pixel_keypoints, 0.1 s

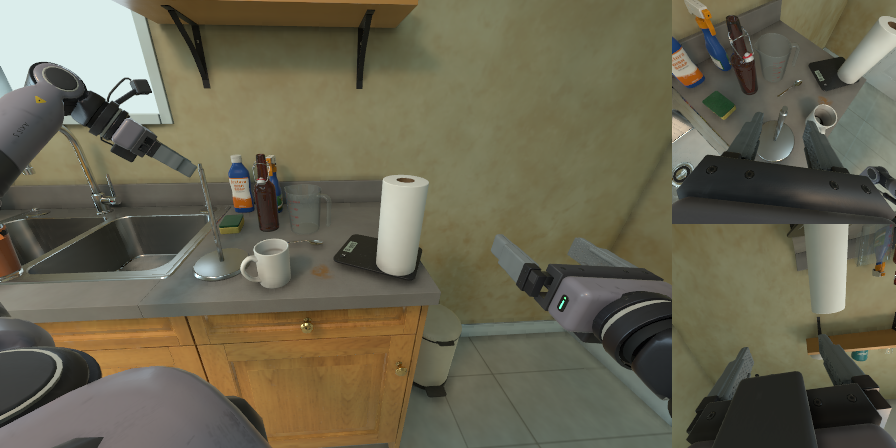R 279 34 339, 7 -43 90, -100 -4 6, 94. L -331 -127 547, 58 43 69, 61 34 -72, 57. Camera 1303, 0 -90 -43

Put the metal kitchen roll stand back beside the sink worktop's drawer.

R788636500 L260332418335403407329392451
